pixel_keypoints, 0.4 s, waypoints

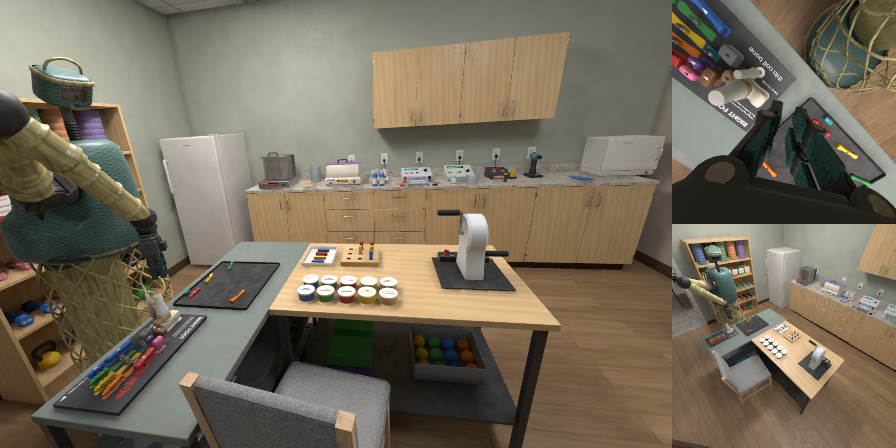R -708 196 1130, 6 94 33, -30 -29 91, 16. Base. Camera 712, -6 -94 -33

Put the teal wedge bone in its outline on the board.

R330519563339561558335555563
